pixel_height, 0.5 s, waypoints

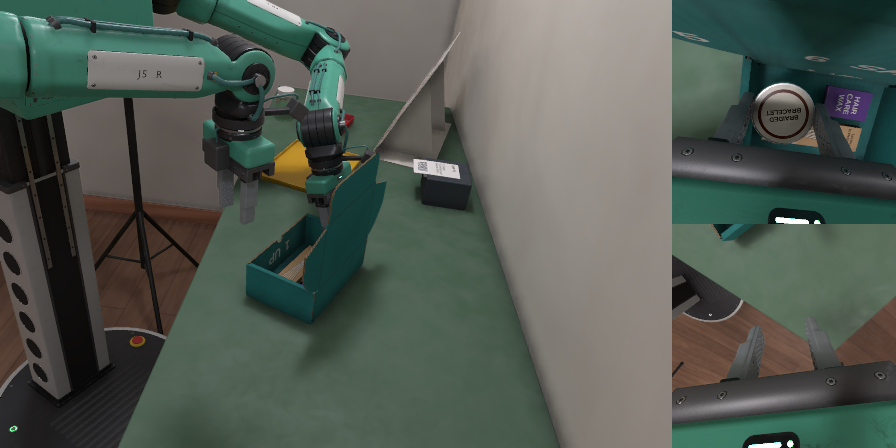R -100 436 698, -1 100 0, 68 1 -73, 44. L 73 618 952, 28 95 -15, -48 0 -88, 61. Base. Camera 731, 6 54 84, 99 -11 0

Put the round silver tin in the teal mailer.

R235205295 L332261032499500500497 B500500500
